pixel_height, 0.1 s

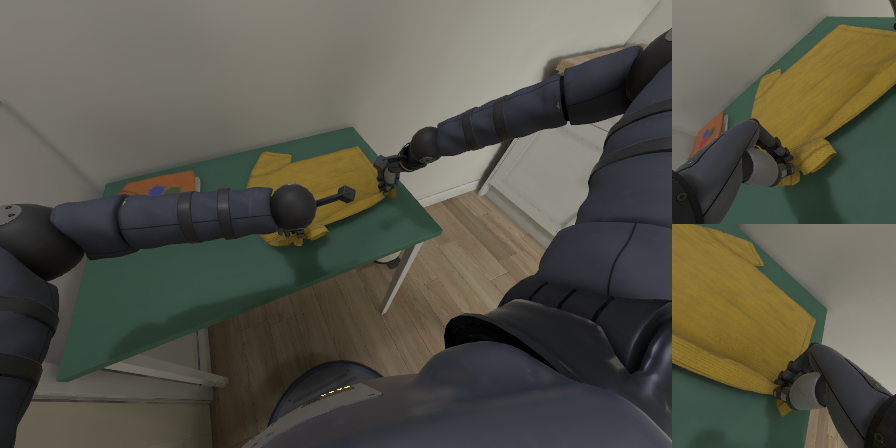R 144 493 511, 3 100 -7, -40 8 92, 0, tips 15 39 125, 20 52 126, 4 50 126, -13 47 121, -28 49 109. L -93 468 343, 0 100 -1, 39 -1 -92, 0, tips 14 -39 125, 20 -52 126, 5 -51 126, -12 -48 122, -27 -49 110. Base. Head -23 52. Camera 530, 0 79 61, 100 0 0

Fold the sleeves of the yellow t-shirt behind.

R383186043496500498500t504535482i499480491m501491494r500500500l500501500 L295220080498500499500t504464482i499521491m500510495r500500500l500500500
